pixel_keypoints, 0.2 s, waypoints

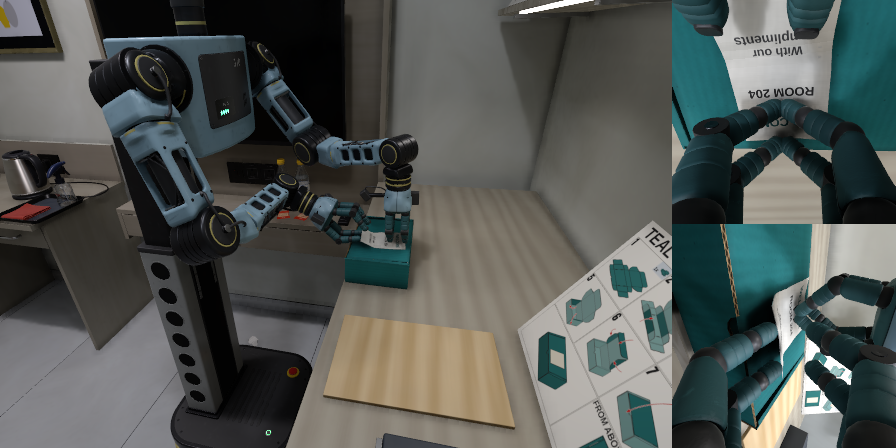R 60 20 922, 88 48 1, 42 -75 -51, 22, tips 19 -13 130, 19 25 131, -19 26 130, -19 -9 130. L 156 32 915, 7 89 45, 22 -45 87, 0, tips 19 3 129, 19 -7 129, -19 -6 130, -19 4 130. Base. Camera 1389, -2 -89 -46

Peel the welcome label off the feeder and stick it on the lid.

R480477500518520503526499499t500503499i500503500m500501500r500501500 L561458507561521506560526507t500487493i500522489m500522488r500478487 B500500500
